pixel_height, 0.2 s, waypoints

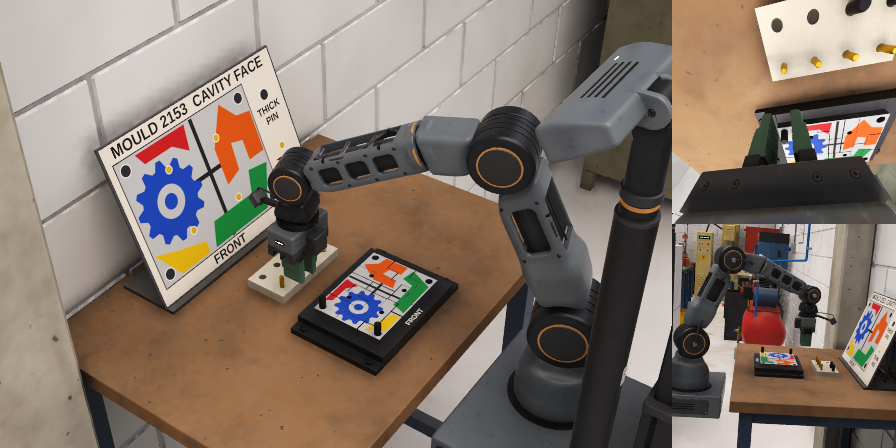R -83 1075 1259, -1 100 0, 59 0 81, 19. Base. Camera 1165, -1 62 79, 100 2 0

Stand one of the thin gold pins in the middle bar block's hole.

R283266067500501500500 B500500500
